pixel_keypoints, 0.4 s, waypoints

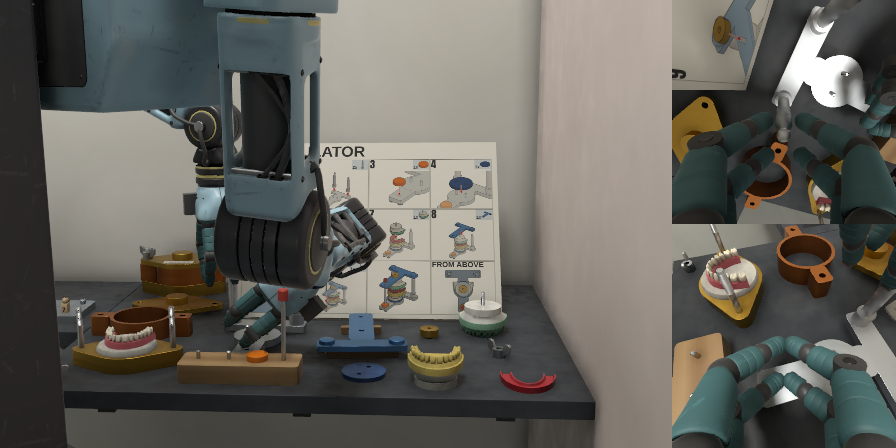R -131 144 1159, -69 61 40, 37 -18 91, 0, tips 19 -5 131, 19 8 131, -19 7 129, -19 -7 129. L -173 73 1255, 1 98 19, 30 17 -94, 18, tips 19 17 131, 19 -17 131, -19 -17 131, -19 17 131. Base. Camera 398, -1 -98 -19

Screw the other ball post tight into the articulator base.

R463586501401664500408658500t500501499i500497498m500499499r500501500 L388455491401576501381573481t500500500i500500500m500501500r500499500 B500500500
